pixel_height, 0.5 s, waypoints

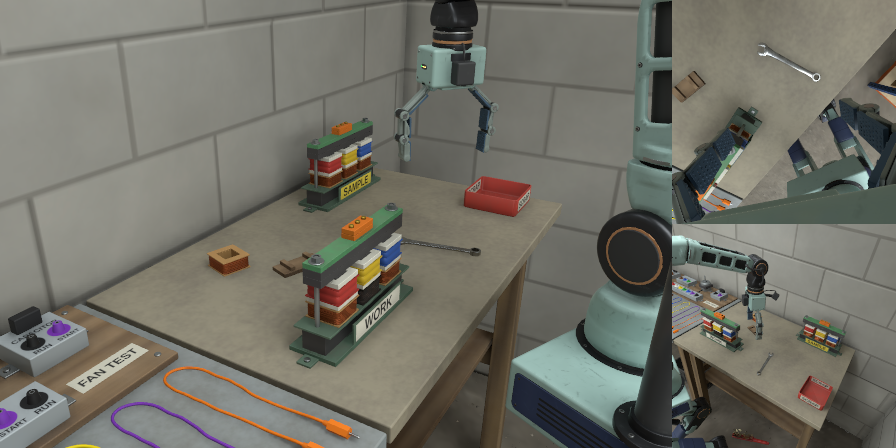R 186 320 1019, 0 100 0, 94 0 34, 138. Base. Camera 530, 0 40 91, 100 0 0

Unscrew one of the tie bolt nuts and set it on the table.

R411156223500598501461
